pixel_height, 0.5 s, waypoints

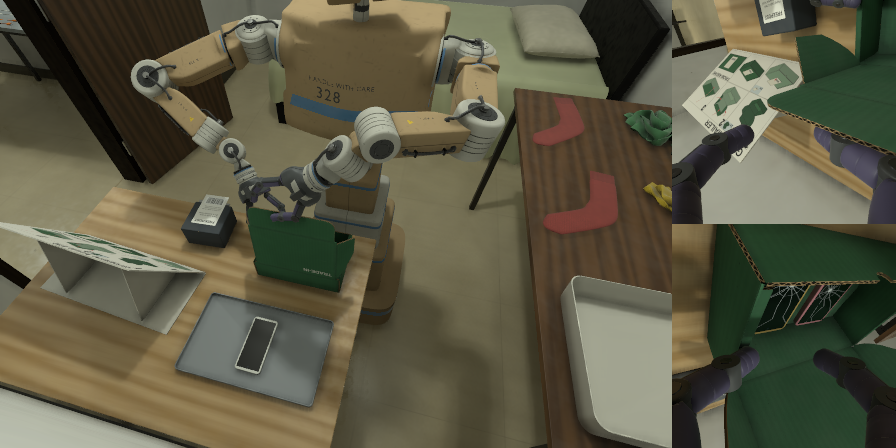R -183 796 600, 43 67 -60, 88 -46 13, 39, tips 0 -26 144, 0 30 147. L -158 592 501, -74 66 7, 63 73 -27, 44, tips 0 30 146, 0 -30 147. Base. Camera 895, 0 79 61, 100 0 0

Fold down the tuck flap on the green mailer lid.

R273227094502499499508t500492503i500501500 L275192291501500500501t500500500i500500500 B500500500
